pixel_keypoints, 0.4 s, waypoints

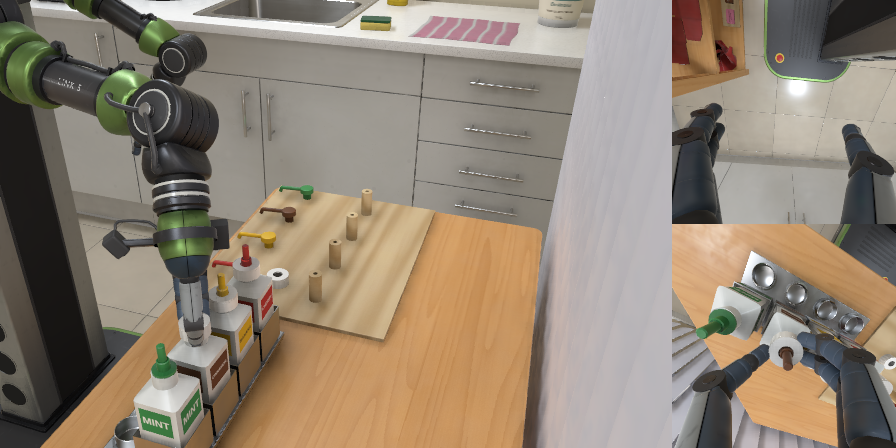R -166 115 743, -3 86 51, -24 -51 83, 27, tips 0 -22 145, 12 22 146, -12 22 147. L -373 -154 1392, -1 86 51, -95 -17 27, 126, tips 0 75 145, 12 -74 147, -12 -74 147. Base. Camera 1394, 1 -86 -50

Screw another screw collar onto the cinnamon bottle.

R343519495348657512369636487t500513496i500489497m500488497 L323316500302387500360401500 B500500500
